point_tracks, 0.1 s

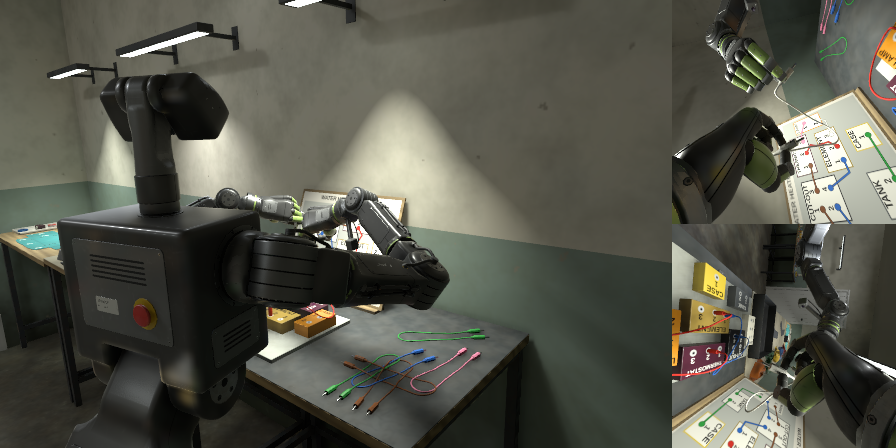R -57 41 1251, -7 44 90, -100 -6 -5, 0, tips 18 35 106, 21 55 108, 7 45 62, -10 43 56, -22 42 51. L -110 -5 1343, 55 26 79, -83 3 56, 1, tips 18 -35 107, 19 -55 108, 7 -45 63, -10 -43 56, -22 -42 51. Base. Camera 564, -4 -98 -21
0: (316.1, 218.5, 1.143)
1: (318.1, 238.0, 1.251)
2: (310.8, 237.6, 1.250)
3: (0.018, 0.035, 0.106)
4: (0.021, 0.055, 0.108)
5: (0.007, 0.045, 0.062)
6: (-0.010, 0.043, 0.056)
7: (-0.022, 0.042, 0.051)
10: (271.7, 210.0, 1.248)
11: (295.5, 221.6, 1.349)
12: (300.9, 221.3, 1.337)
13: (0.018, -0.035, 0.107)
14: (0.019, -0.055, 0.108)
15: (0.007, -0.045, 0.063)
16: (-0.010, -0.043, 0.056)
17: (-0.022, -0.042, 0.051)
base: (0.000, 0.000, 0.000)

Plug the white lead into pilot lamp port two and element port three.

0: (313.5, 235.6, 1.143)
1: (315.8, 253.6, 1.251)
2: (308.6, 253.2, 1.250)
3: (0.020, 0.044, 0.102)
4: (0.021, 0.045, 0.102)
7: (-0.021, 0.041, 0.051)
10: (268.5, 226.5, 1.248)
11: (292.8, 236.8, 1.348)
12: (298.0, 236.7, 1.337)
13: (0.019, -0.044, 0.103)
14: (0.021, -0.046, 0.102)
16: (-0.011, -0.043, 0.055)
